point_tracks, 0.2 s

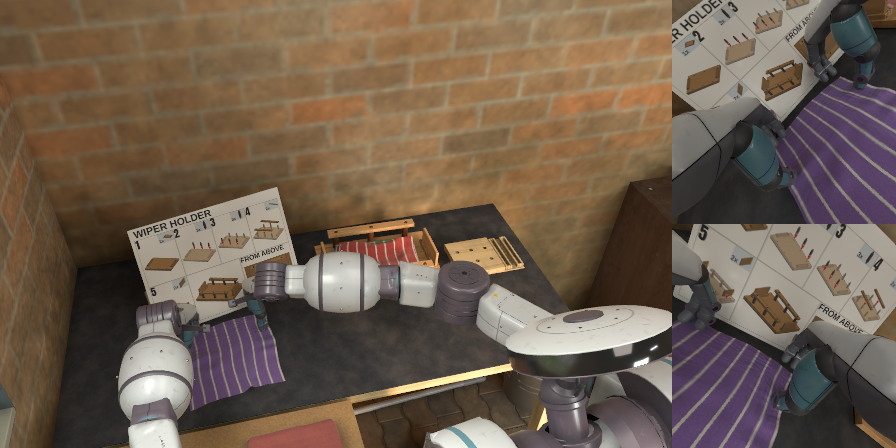R -211 250 1635, 1 79 61, -36 -57 74, 58, tips 21 23 153, 29 103 154, 6 100 154. L -379 313 1564, 1 78 63, 8 62 -78, 55, tips 21 -23 153, 30 -104 154, 6 -94 155. Base. Camera 1261, -1 -77 -63
0: (253.2, 282.8, 1.562)
1: (261.2, 325.0, 1.606)
2: (253.7, 305.4, 1.664)
3: (0.021, 0.023, 0.153)
4: (0.029, 0.103, 0.154)
5: (0.006, 0.100, 0.154)
10: (181.6, 311.7, 1.489)
11: (187.7, 354.9, 1.535)
12: (190.7, 332.4, 1.593)
13: (0.021, -0.023, 0.153)
14: (0.030, -0.104, 0.154)
15: (0.006, -0.094, 0.155)
base: (0.000, 0.000, 0.000)

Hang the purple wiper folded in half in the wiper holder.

0: (253.9, 285.4, 1.543)
1: (261.9, 327.9, 1.588)
2: (254.4, 308.3, 1.645)
3: (0.021, 0.019, 0.153)
4: (0.030, 0.097, 0.154)
5: (0.006, 0.096, 0.154)
10: (181.5, 313.6, 1.475)
11: (187.6, 357.4, 1.520)
12: (190.8, 334.0, 1.580)
13: (0.022, -0.019, 0.153)
14: (0.030, -0.096, 0.155)
15: (0.006, -0.097, 0.155)
